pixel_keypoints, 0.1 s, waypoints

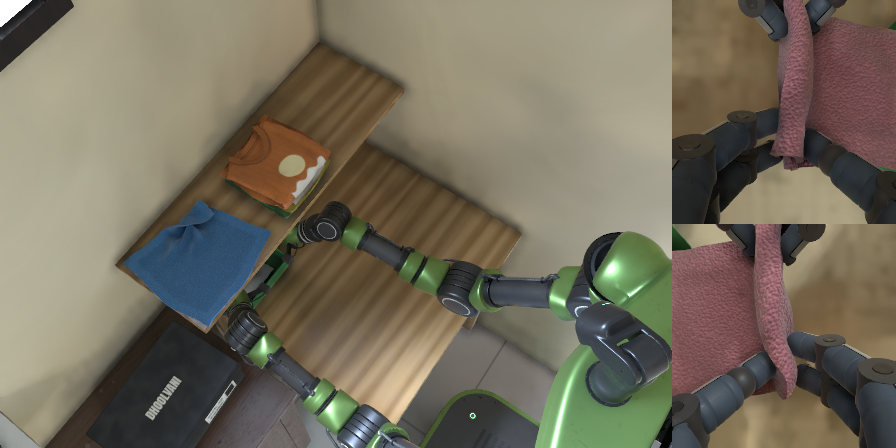R -225 22 1708, -100 -2 9, -7 -46 -89, 7, tips 0 -13 145, 12 10 148, -12 12 147. L -278 91 1677, -38 -81 45, 7 46 89, 6, tips 0 16 145, 12 -8 148, -12 -6 148. Base. Camera 2493, -4 -44 -90

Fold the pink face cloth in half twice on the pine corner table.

R453512506407513506405508511t500514494i500486494m500488495 L399616509384555506382551510t500487495i500513493m500513494 B500500500
